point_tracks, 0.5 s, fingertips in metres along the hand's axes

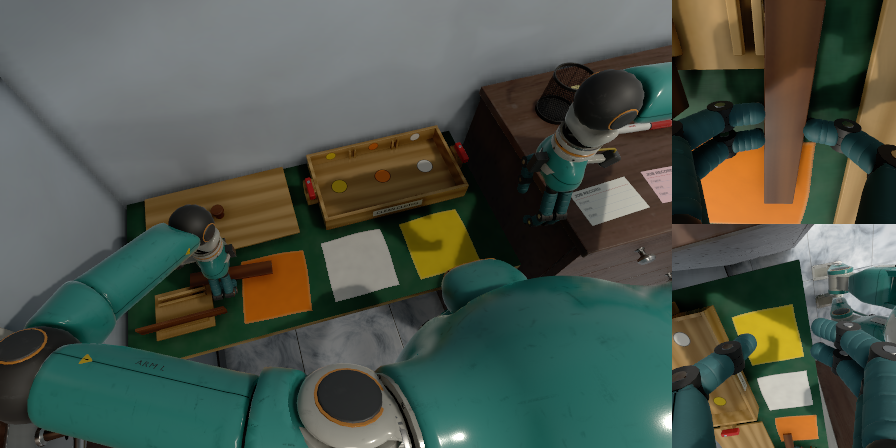R 340 -39 691, 2 48 88, 10 87 -48, 45, tips 0 -32 145, 12 31 146, -12 31 146. L -236 113 862, 1 47 88, -20 -86 46, 28, tips 0 23 129, 12 -21 130, -12 -22 131. Base. Camera 814, -3 -48 -87
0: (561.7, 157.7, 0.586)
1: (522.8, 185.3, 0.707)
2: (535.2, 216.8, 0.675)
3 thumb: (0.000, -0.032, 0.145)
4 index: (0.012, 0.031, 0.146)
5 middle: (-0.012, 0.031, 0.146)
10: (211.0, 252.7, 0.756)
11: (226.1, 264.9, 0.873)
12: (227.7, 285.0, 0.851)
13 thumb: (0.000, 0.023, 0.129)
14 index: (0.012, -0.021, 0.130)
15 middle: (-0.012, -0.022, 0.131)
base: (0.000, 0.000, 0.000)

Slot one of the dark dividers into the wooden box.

0: (561.7, 157.7, 0.586)
1: (522.7, 185.2, 0.707)
2: (535.3, 216.9, 0.675)
4 index: (0.012, 0.031, 0.147)
5 middle: (-0.012, 0.031, 0.147)
10: (202.6, 239.0, 0.708)
11: (220.1, 257.0, 0.822)
12: (221.1, 271.5, 0.807)
13 thumb: (0.000, 0.021, 0.128)
14 index: (0.012, -0.019, 0.129)
15 middle: (-0.012, -0.019, 0.130)
